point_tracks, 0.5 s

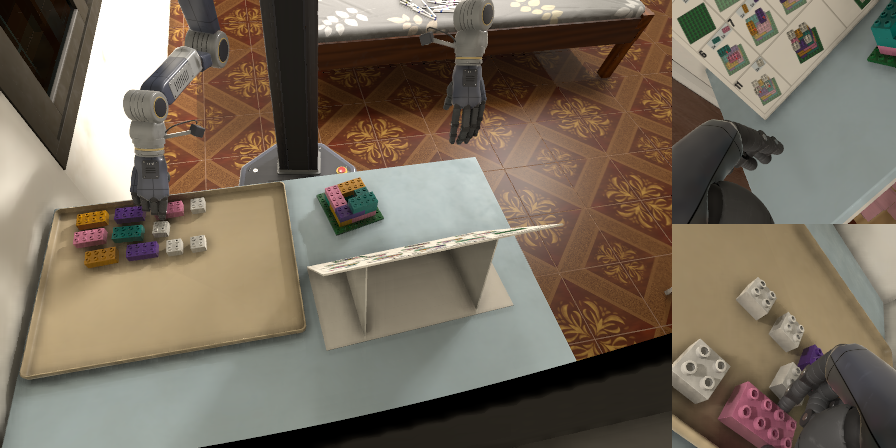R -412 -38 974, -24 57 79, 21 82 -53, 16, tips 15 25 125, 15 70 126, 7 43 74, -10 40 66, -21 40 59. L 285 -253 1018, -3 54 84, -3 -84 54, 96, tips 15 12 123, 21 -106 124, 4 -106 125, -12 -107 122, -28 -104 102. Base. Camera 836, 4 -55 -84
0: (156.1, 173.3, 0.880)
1: (161.4, 200.8, 0.984)
2: (161.3, 213.0, 0.964)
3: (0.015, 0.025, 0.125)
4: (0.015, 0.070, 0.126)
5: (0.007, 0.043, 0.074)
6: (-0.010, 0.040, 0.066)
7: (-0.021, 0.040, 0.059)
10: (464.4, 80.8, 0.917)
11: (445.9, 105.1, 1.049)
12: (454.2, 138.1, 0.986)
13: (0.015, 0.012, 0.123)
14: (0.021, -0.106, 0.124)
15: (0.004, -0.106, 0.125)
16: (-0.012, -0.107, 0.122)
17: (-0.028, -0.104, 0.102)
base: (0.000, 0.000, 0.000)

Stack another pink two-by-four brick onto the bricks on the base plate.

0: (154.7, 170.7, 0.872)
1: (160.1, 201.4, 0.972)
2: (160.0, 208.2, 0.961)
3: (0.018, 0.060, 0.111)
4: (0.021, 0.035, 0.111)
5: (0.007, 0.044, 0.068)
6: (-0.010, 0.040, 0.061)
7: (-0.020, 0.041, 0.055)
10: (464.3, 80.8, 0.917)
11: (445.9, 105.1, 1.049)
12: (454.2, 138.1, 0.986)
16: (-0.013, -0.107, 0.122)
